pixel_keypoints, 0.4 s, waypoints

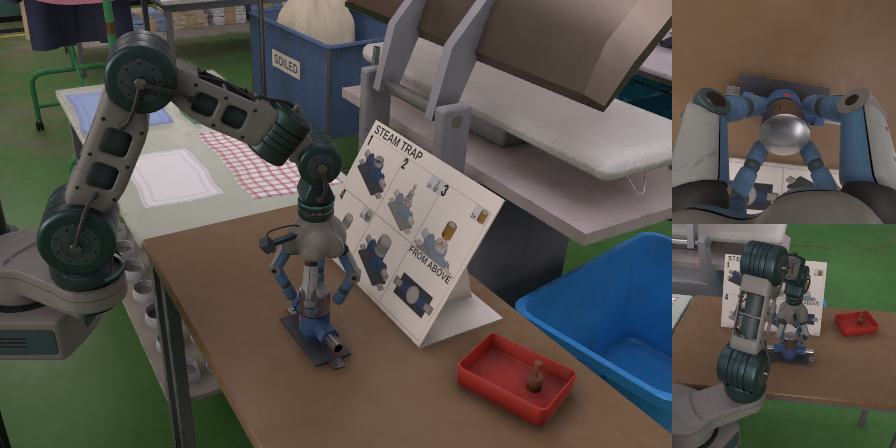R -37 121 1215, -3 86 50, 12 -50 86, 62, tips 0 -41 157, 41 0 157, 0 40 157, -41 0 157. Base. Camera 799, 2 -87 -49

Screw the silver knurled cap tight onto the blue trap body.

R479514501488616509468587492t500507500i494500500m500492500r508500500
